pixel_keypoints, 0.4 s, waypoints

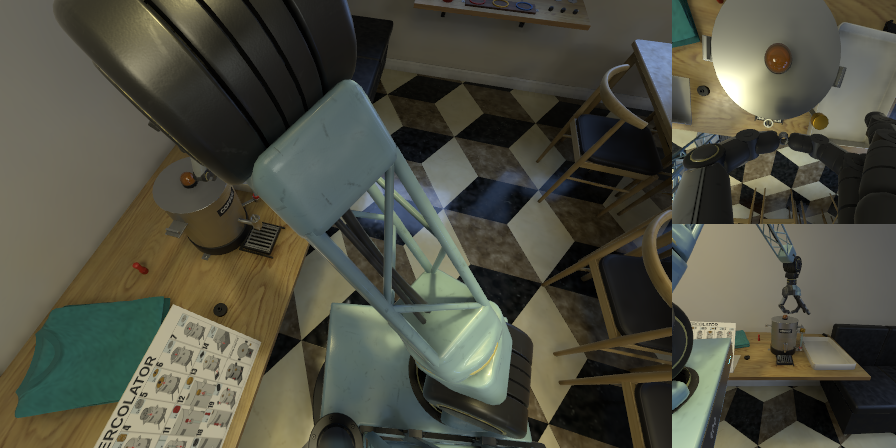R -312 -150 773, -3 45 89, 13 -88 45, 9, tips 0 -18 158, 30 110 168, 0 15 160, -30 115 165. Base. Camera 924, 0 -51 -86

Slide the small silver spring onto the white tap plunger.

R365363501380418503382409498t500501499i500500500m500496498r500501499 B411503456
